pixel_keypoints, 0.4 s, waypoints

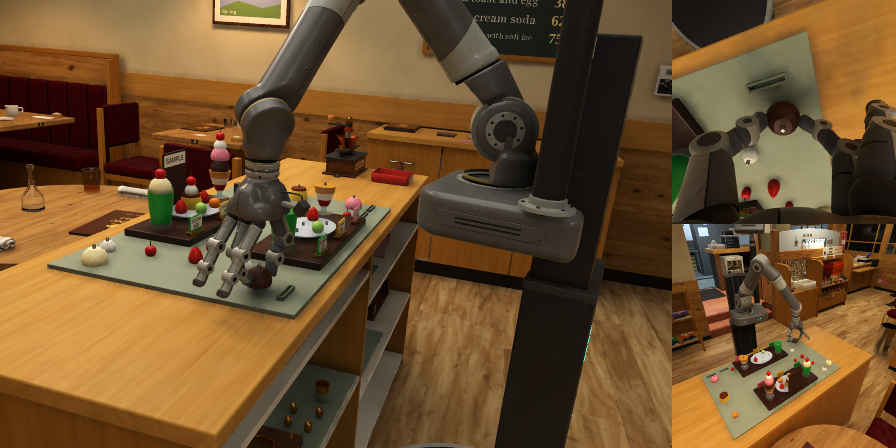R -142 84 1042, -8 95 29, -61 19 -77, 39, tips 0 -33 176, 30 111 168, 0 29 178, -30 111 168. Base. Camera 444, 7 -96 -29

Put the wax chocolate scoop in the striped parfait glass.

R436410531440500524424506537t500510497i500490507m500485496r500488507 B500500500
